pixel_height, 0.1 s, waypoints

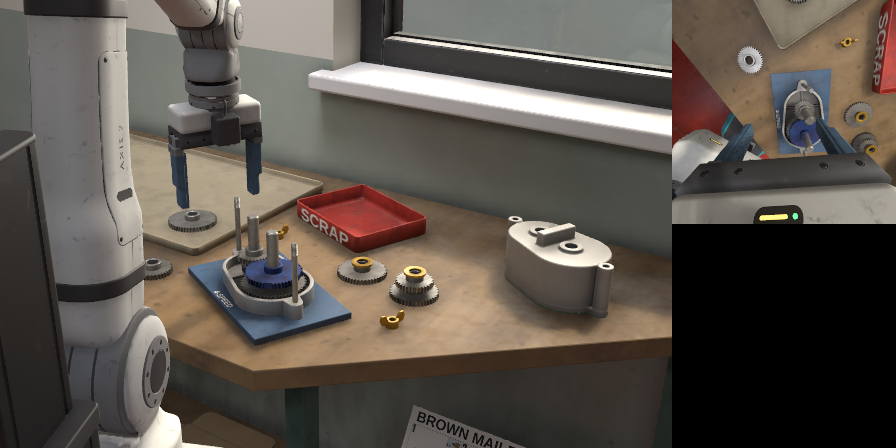R -154 423 1075, 0 100 1, 87 0 50, 89. Camera 573, 0 40 92, 100 0 0

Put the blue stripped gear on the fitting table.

R265207140500501499500
